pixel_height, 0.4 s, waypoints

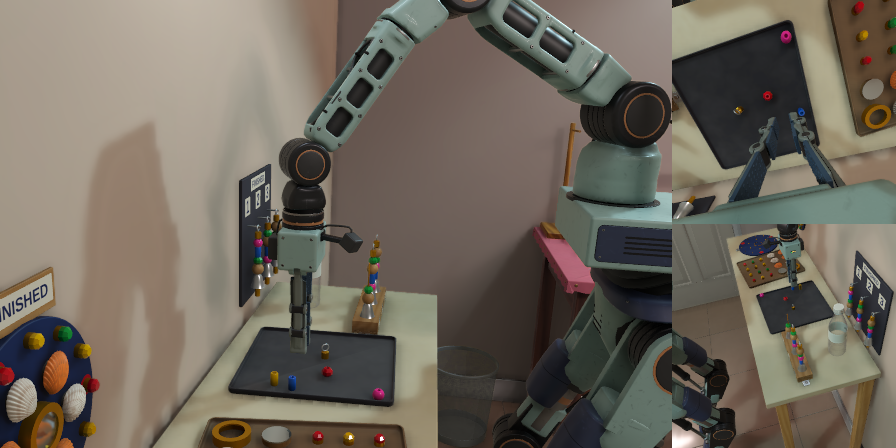R -42 420 958, 0 100 0, -13 0 -99, 21. Base. Camera 499, 1 24 97, 100 -4 0

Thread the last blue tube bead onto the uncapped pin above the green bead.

R292353064500503500500 B500500500
